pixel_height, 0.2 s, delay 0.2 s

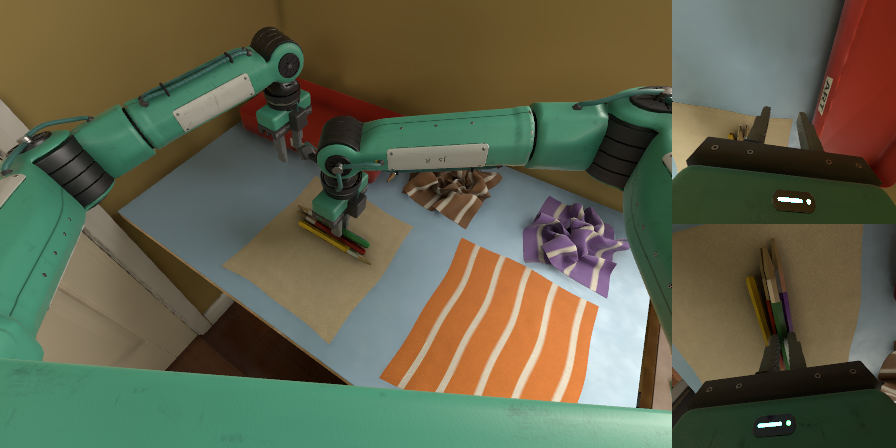R 9 539 381, 0 100 0, 58 0 82, 13. L -102 490 556, -1 100 0, 58 0 81, 40. Base. Head 4 54. Camera 571, 0 81 58, 100 0 0

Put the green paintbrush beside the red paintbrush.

R339226030500500500506 L289149081 B500500500
